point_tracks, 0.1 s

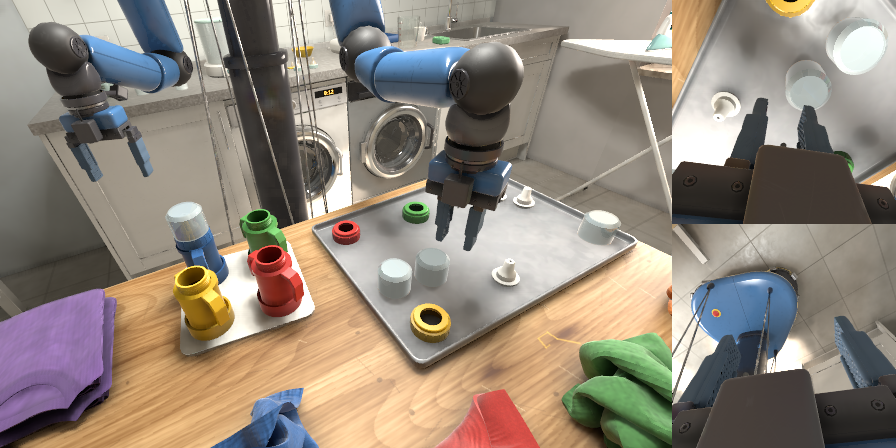R -438 -107 675, 7 81 58, -100 10 -1, 94. L 184 17 506, 6 81 59, -80 -31 51, 32. Base. Camera 423, -7 -81 -58
0: (90.2, 110.9, 0.604)
1: (147.9, 167.6, 0.675)
2: (91.6, 172.9, 0.674)
10: (468.9, 162.1, 0.436)
11: (439.0, 228.7, 0.519)
12: (472.6, 239.8, 0.493)
base: (0.000, 0.000, 0.000)

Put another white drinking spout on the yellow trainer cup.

0: (90.1, 110.8, 0.604)
1: (147.8, 167.5, 0.675)
2: (91.6, 172.8, 0.674)
10: (506.4, 168.4, 0.436)
11: (470.4, 234.7, 0.518)
12: (506.7, 244.0, 0.495)
